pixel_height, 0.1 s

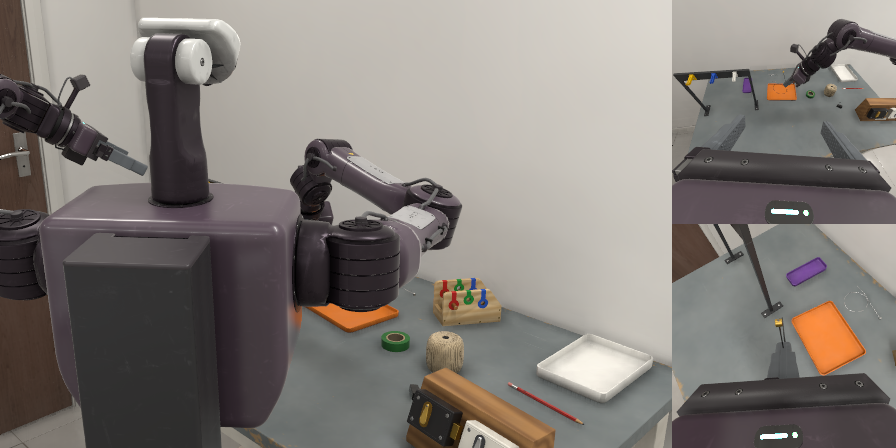R -79 571 1553, -14 81 57, 97 0 25, 0. L -387 341 1376, 71 55 44, 52 2 -86, 110. Base. Camera 777, 0 32 95, 100 0 0

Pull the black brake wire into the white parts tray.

R299243205500500500500 L129160436500500500500 B500500500
